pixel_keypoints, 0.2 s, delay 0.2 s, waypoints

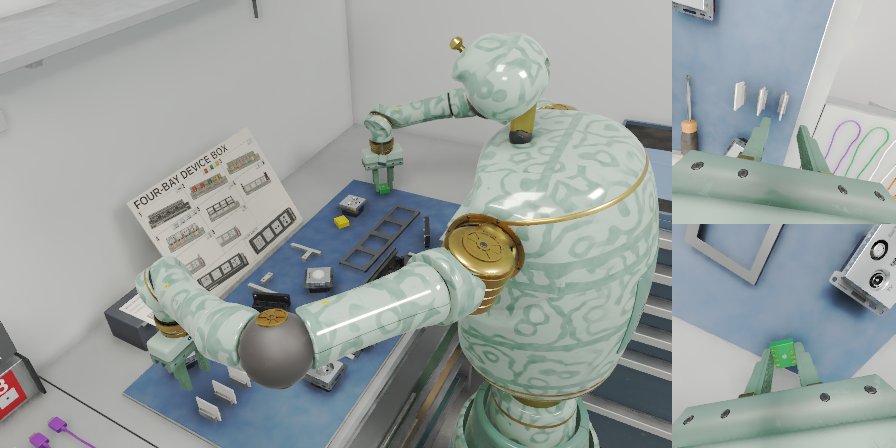R 139 -112 1696, 8 82 57, -98 18 -11, 29. L -250 266 1024, 8 82 57, -52 52 -68, 38. Base. Camera 904, -8 -82 -56

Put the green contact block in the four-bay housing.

R544365476549420476542422478 L344649500348739500370705500 B499500500
